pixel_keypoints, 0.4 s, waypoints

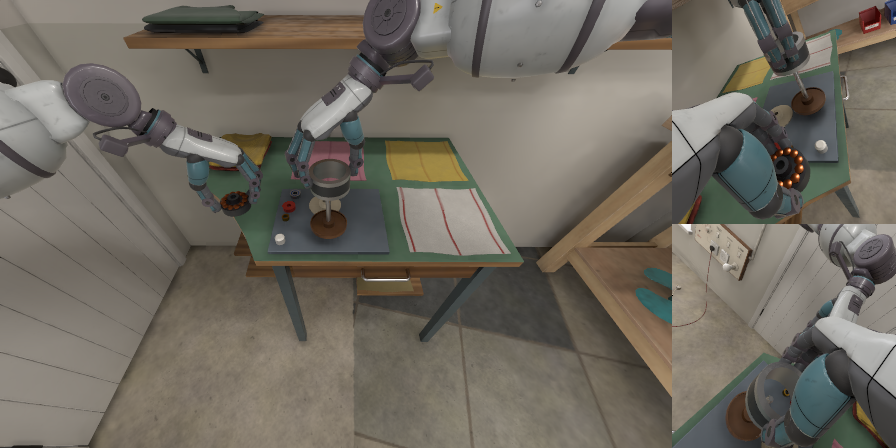R -13 -106 494, 0 67 74, -96 21 -18, 77, tips 22 8 153, 33 106 155, 9 106 154. L -227 -56 538, 3 73 69, -89 34 -31, 56, tips 21 -18 153, 34 -95 155, 9 -95 155. Base. Head 0 48. Camera 1238, 0 -67 -74

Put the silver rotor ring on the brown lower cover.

R490379592509448573472457582t501519499i499490500m500489499 L377384498384467503412454494t501489499i500505500m500505499 B500500500 E499500
